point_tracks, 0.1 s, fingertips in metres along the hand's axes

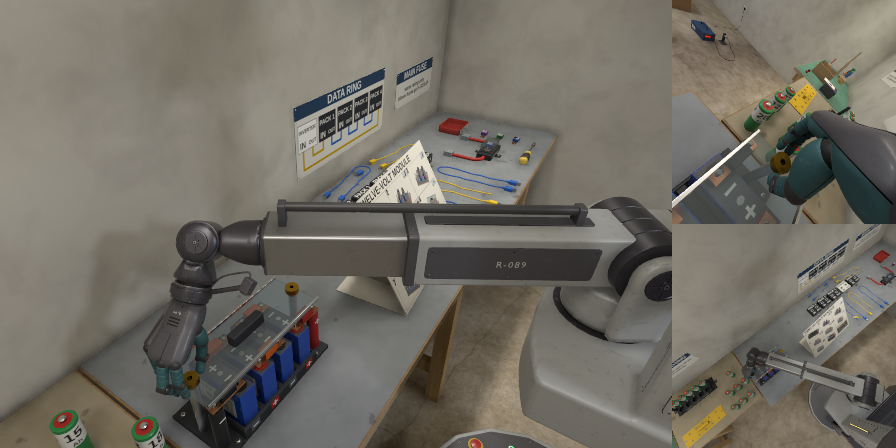R -240 255 724, 0 83 56, -37 52 -77, 34, tips 15 23 122, 23 72 123, 7 72 123, -8 31 78, -18 32 70. Base. Camera 762, 0 -83 -55
0: (174.5, 327.5, 0.656)
1: (199.4, 365.2, 0.744)
2: (178.9, 391.2, 0.703)
3 thumb: (0.015, 0.023, 0.122)
4 index: (0.023, 0.072, 0.123)
5 middle: (0.007, 0.072, 0.123)
6 ring: (-0.008, 0.031, 0.078)
7 little: (-0.018, 0.032, 0.070)
base: (0.000, 0.000, 0.000)

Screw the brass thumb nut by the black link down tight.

0: (174.0, 326.2, 0.657)
1: (192.7, 363.7, 0.746)
2: (186.4, 391.3, 0.702)
3 thumb: (0.015, 0.022, 0.122)
4 index: (0.023, 0.071, 0.123)
5 middle: (0.006, 0.072, 0.123)
6 ring: (-0.008, 0.031, 0.077)
